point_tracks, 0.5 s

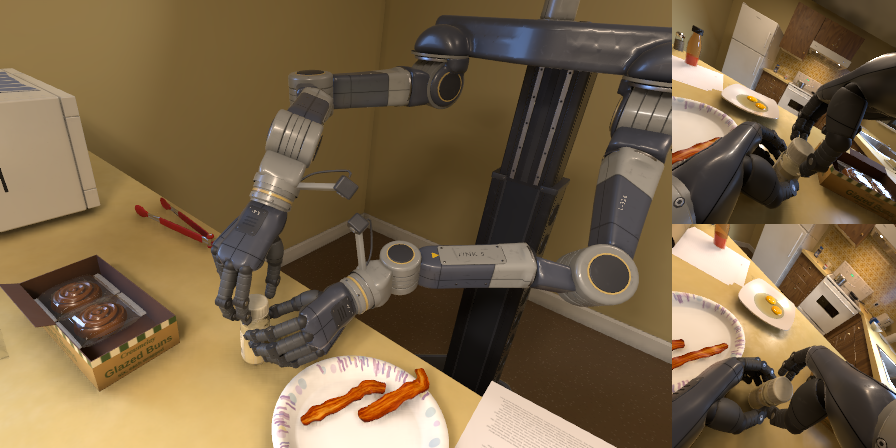R -113 110 569, -6 88 47, -49 39 -78, 46, tips 16 17 124, 23 77 125, 6 77 125, -10 39 63, -22 39 57. L -110 149 586, -94 25 22, 12 -36 93, 36, tips 15 -21 124, 21 -73 125, 4 -72 125, -12 -66 122, -28 -68 109. Camera 1380, 6 -88 -46
0: (252.1, 226.5, 0.513)
1: (269.5, 288.8, 0.595)
2: (239.7, 313.7, 0.543)
3: (0.016, 0.017, 0.124)
4: (0.023, 0.077, 0.125)
5: (0.006, 0.077, 0.125)
6: (-0.010, 0.039, 0.063)
7: (-0.022, 0.039, 0.057)
10: (337.3, 308.7, 0.560)
11: (264.9, 314.5, 0.612)
12: (253.7, 337.2, 0.560)
13: (0.015, -0.021, 0.124)
14: (0.021, -0.073, 0.125)
15: (0.004, -0.072, 0.125)
16: (-0.012, -0.066, 0.122)
17: (-0.028, -0.068, 0.109)

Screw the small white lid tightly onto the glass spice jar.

0: (250.8, 226.1, 0.512)
1: (253.8, 288.6, 0.592)
2: (254.4, 313.8, 0.544)
3: (0.015, 0.021, 0.124)
4: (0.023, 0.072, 0.125)
5: (0.006, 0.072, 0.125)
6: (-0.010, 0.040, 0.066)
7: (-0.021, 0.039, 0.059)
10: (337.1, 308.7, 0.560)
11: (263.4, 317.2, 0.605)
12: (255.1, 333.9, 0.567)
13: (0.017, -0.051, 0.115)
14: (0.020, -0.053, 0.120)
15: (0.004, -0.062, 0.122)
16: (-0.012, -0.064, 0.121)
